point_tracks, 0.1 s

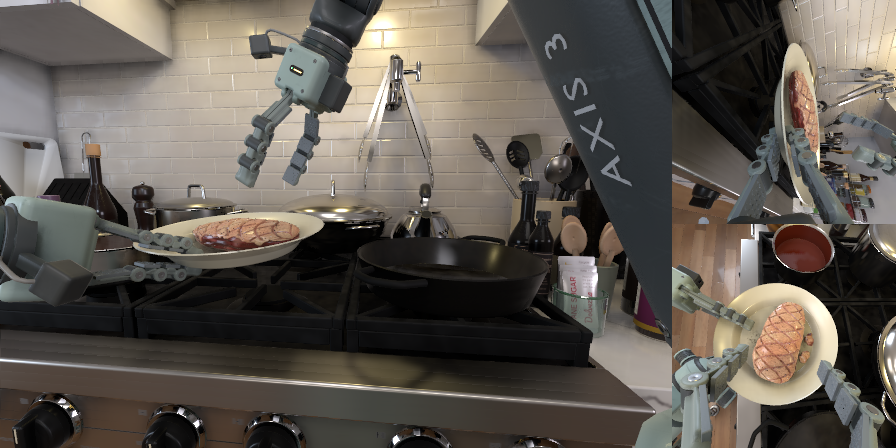R -89 -64 438, -44 85 30, 37 -13 92, 98. L -187 43 392, 51 16 84, 14 -98 10, 12. Camera 227, 0 -99 -14
0: (306.4, 92.4, 0.402)
1: (243.5, 176.3, 0.384)
2: (291.6, 176.6, 0.492)
10: (64.9, 249.0, 0.291)
11: (186.7, 245.1, 0.394)
12: (181.9, 270.5, 0.391)

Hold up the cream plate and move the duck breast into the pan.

0: (306.7, 91.8, 0.402)
1: (243.6, 175.8, 0.383)
2: (291.6, 176.2, 0.491)
10: (66.3, 234.9, 0.291)
11: (186.4, 241.1, 0.393)
12: (183.1, 257.1, 0.391)
